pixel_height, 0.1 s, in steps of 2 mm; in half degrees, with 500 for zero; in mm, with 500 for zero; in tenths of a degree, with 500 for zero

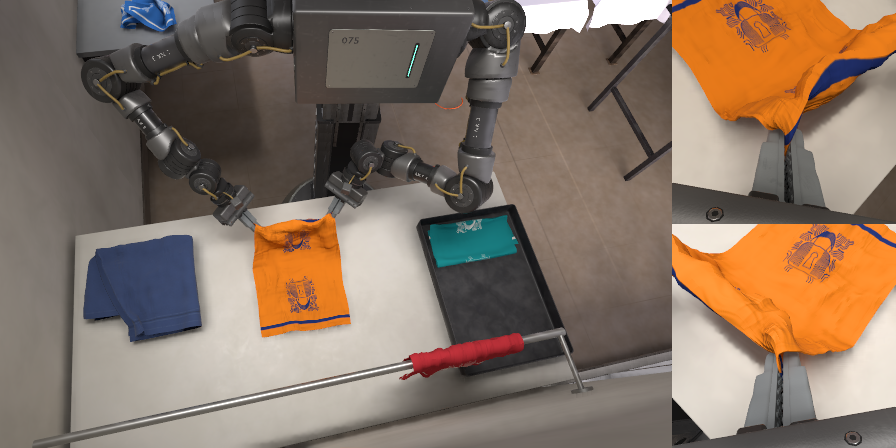R -152 1168 496, 57 74 -35, -50 -3 -87, 2. L 64 1169 540, -41 75 -52, -78 0 62, 3. Base. Camera 2089, 6 91 40, 100 -7 0

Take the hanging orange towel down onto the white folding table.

R254223450505500502502 L329211451504500500501 B500500500
